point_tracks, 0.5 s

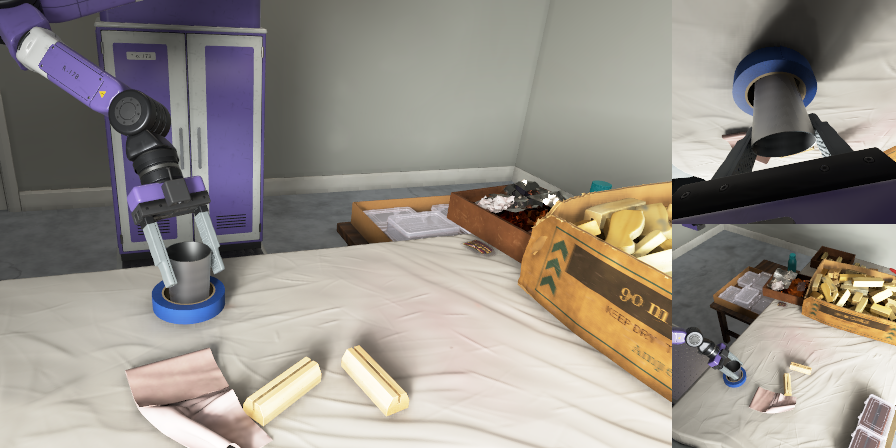R -217 72 829, 36 93 -13, 76 -21 61, 68. Camera 487, 7 -91 -41
0: (168.0, 198.2, 0.844)
1: (165.6, 278.2, 0.802)
2: (218.6, 263.0, 0.856)

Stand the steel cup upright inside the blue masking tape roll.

0: (168.4, 198.8, 0.844)
1: (158.3, 281.0, 0.794)
2: (225.8, 261.6, 0.863)
